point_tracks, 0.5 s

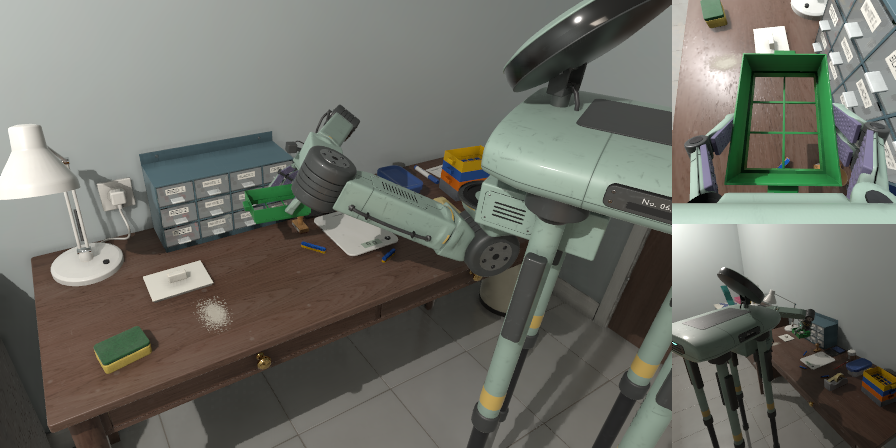R -137 -62 1232, -62 76 20, -37 -51 78, 105. Base. Camera 770, 3 -85 -53
0: (310.0, 162.2, 1.208)
1: (288.8, 210.7, 1.183)
2: (274.9, 187.9, 1.281)
base: (0.000, 0.000, 0.000)

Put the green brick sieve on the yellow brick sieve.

0: (348.3, 142.3, 1.219)
1: (316.9, 184.3, 1.217)
2: (318.4, 164.5, 1.316)
